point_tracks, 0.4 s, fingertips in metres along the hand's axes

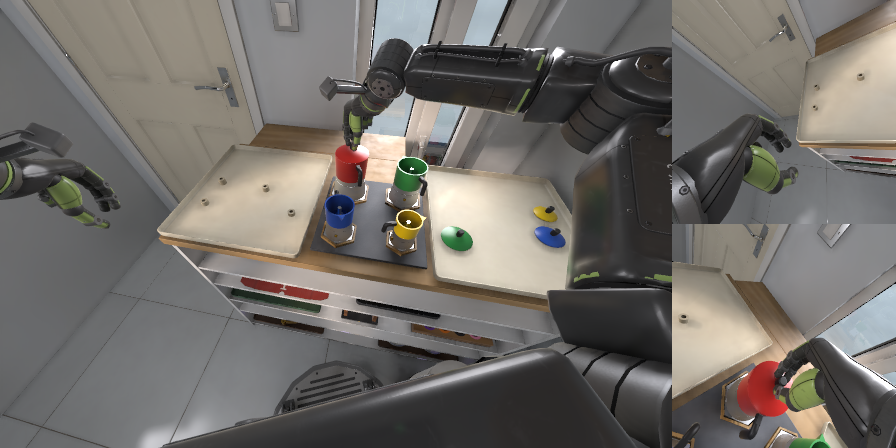R 43 -210 580, -2 61 79, -27 -77 58, 8, tips 14 34 124, 23 57 125, 6 58 125, -10 43 56, -22 41 51. L -413 -20 400, 1 63 78, 36 72 -59, 31, tips 16 -24 124, 23 -69 125, 6 -70 125, -10 -40 66, -21 -39 59. Base. Camera 500, 0 -64 -77
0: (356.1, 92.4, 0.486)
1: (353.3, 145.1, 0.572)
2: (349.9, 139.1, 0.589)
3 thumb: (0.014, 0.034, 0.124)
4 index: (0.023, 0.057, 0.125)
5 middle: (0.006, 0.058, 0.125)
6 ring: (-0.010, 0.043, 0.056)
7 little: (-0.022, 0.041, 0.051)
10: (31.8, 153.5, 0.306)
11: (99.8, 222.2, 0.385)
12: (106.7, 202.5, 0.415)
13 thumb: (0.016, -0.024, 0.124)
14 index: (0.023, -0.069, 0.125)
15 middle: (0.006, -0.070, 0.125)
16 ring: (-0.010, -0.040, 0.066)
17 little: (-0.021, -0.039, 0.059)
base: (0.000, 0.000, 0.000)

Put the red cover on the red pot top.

0: (356.1, 92.0, 0.485)
1: (354.0, 146.0, 0.568)
2: (349.2, 137.7, 0.591)
3 thumb: (0.015, 0.026, 0.124)
4 index: (0.023, 0.065, 0.125)
5 middle: (0.006, 0.066, 0.125)
7 little: (-0.021, 0.041, 0.052)
10: (31.9, 153.5, 0.306)
11: (99.9, 222.1, 0.385)
12: (106.7, 202.5, 0.414)
13 thumb: (0.015, -0.024, 0.124)
16 ring: (-0.010, -0.040, 0.065)
